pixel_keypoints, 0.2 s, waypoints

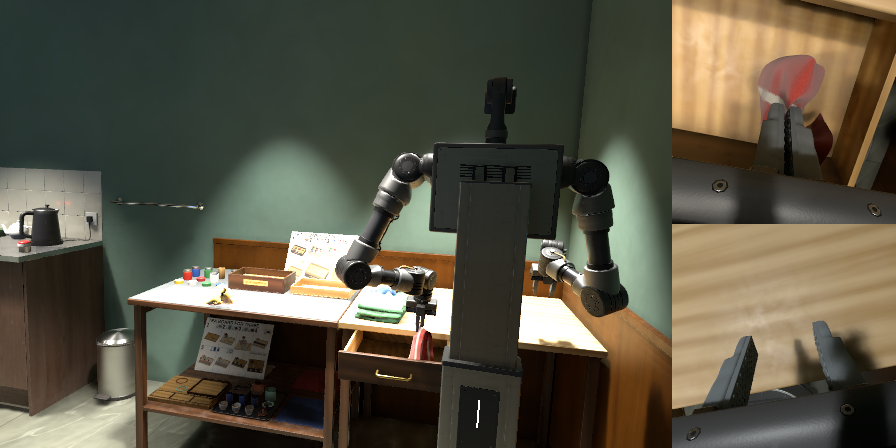R 801 263 1801, 9 83 56, 97 6 -24, 48. L 313 393 1746, -3 95 31, 97 11 -24, 3. Base. Camera 1423, 3 -99 -12

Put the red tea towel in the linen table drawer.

R709564500 L579615504581659504572656505 B500500500
